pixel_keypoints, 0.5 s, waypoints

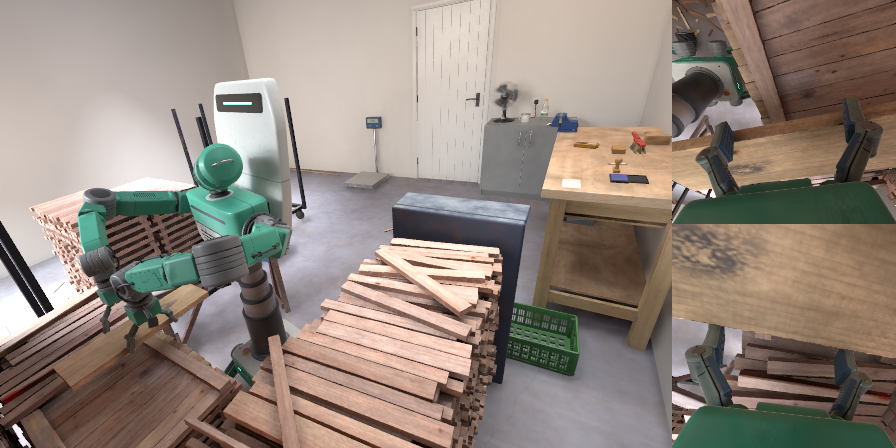R -660 308 1070, 23 91 36, -55 42 -72, 116. L -542 332 994, -1 86 51, -55 42 -72, 116. Base. Camera 1568, -11 -89 -43

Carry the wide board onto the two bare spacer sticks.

R280594498317623496275662496 L305616506292685503338638509 B500500500
